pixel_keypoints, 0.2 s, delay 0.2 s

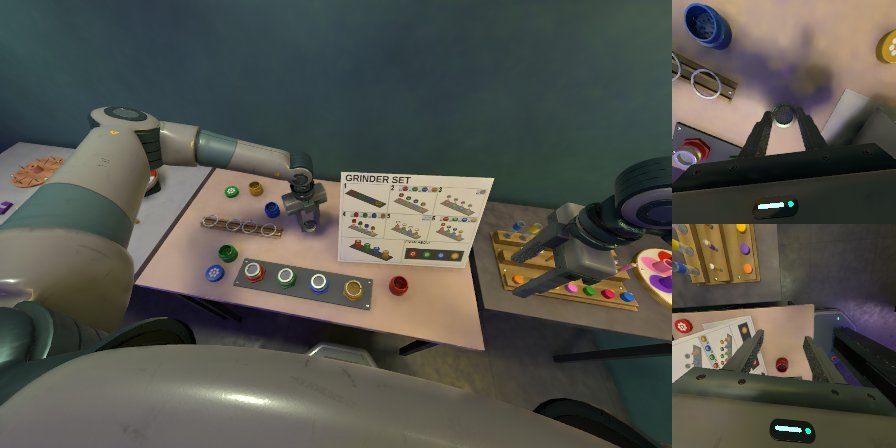R 403 110 489, 0 57 82, -38 76 -53, 74. L -94 3 801, 1 57 82, 90 -36 24, 45. Base. Head 10 55. Camera 1517, 0 -57 -82

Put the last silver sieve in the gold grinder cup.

R727534499681547499683603499 L456496392470524405454533406 B500500500
